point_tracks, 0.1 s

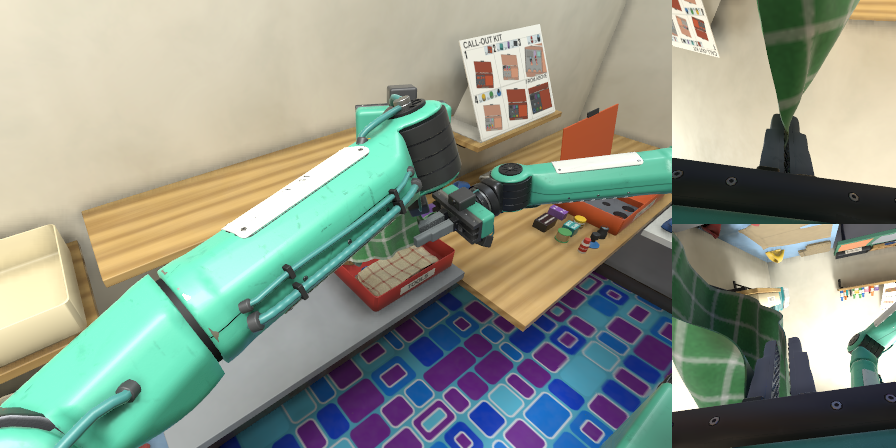R 143 22 653, -88 43 -21, 44 56 -71, 10. L 82 -166 547, 2 -45 89, -100 4 4, 2. Base. Camera 1605, -1 -79 -61
0: (471.1, 206.4, 0.678)
1: (411.4, 230.4, 0.663)
2: (421.5, 240.2, 0.642)
10: (402.7, 127.8, 0.439)
11: (383.3, 110.5, 0.547)
12: (398.2, 109.7, 0.546)
base: (0.000, 0.000, 0.000)

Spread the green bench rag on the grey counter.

0: (471.4, 206.5, 0.677)
1: (411.7, 230.4, 0.663)
2: (421.9, 240.3, 0.642)
10: (402.8, 127.8, 0.440)
11: (383.9, 110.5, 0.547)
12: (397.6, 109.7, 0.546)
